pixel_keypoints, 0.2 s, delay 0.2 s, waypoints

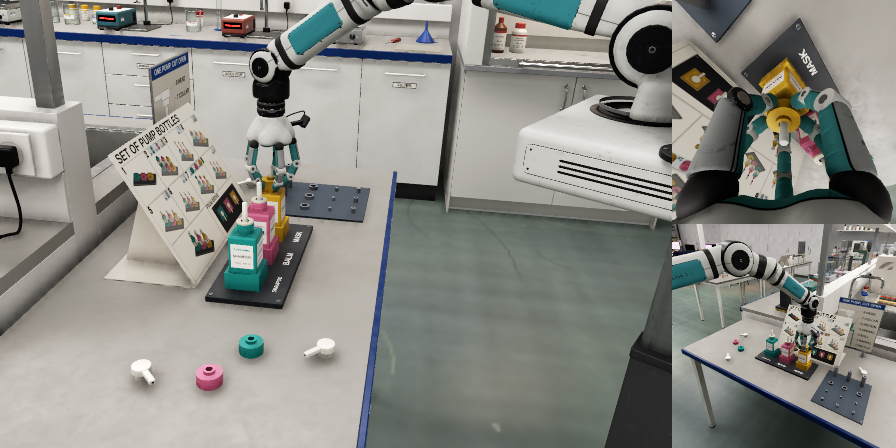R -144 -98 1378, -4 91 42, -16 41 -90, 38, tips 0 -27 148, 25 -8 147, 16 21 147, -16 23 147, -27 -8 148. Base. Camera 633, 4 -91 -42

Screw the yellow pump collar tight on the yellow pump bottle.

R435354500438429494431437506t500511494i488504494m492489493r509487493l516505492 B500500500
